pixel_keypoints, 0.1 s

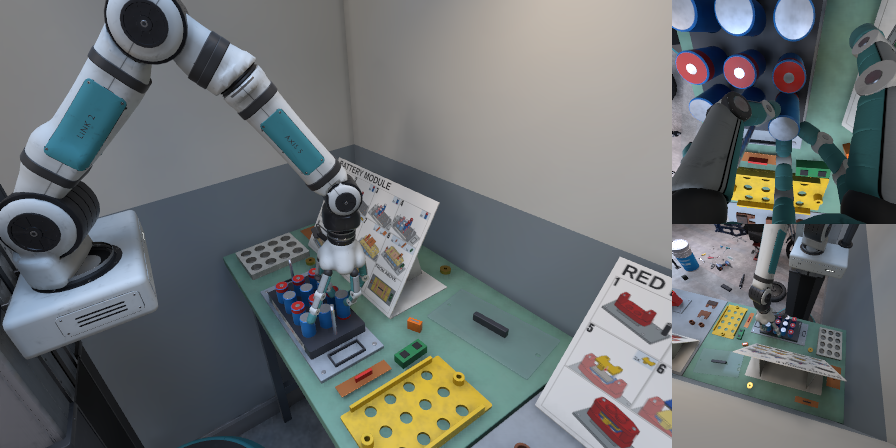R 12 160 854, 1 87 49, 94 16 -29, 27, tips 0 -19 146, 89 -29 145, 12 18 146, -13 18 147, -99 -33 140. Base. Camera 656, -10 -87 -49

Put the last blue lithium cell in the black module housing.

R504542503498604501511608506t500516490i500500500m491489493r509484491l500500501
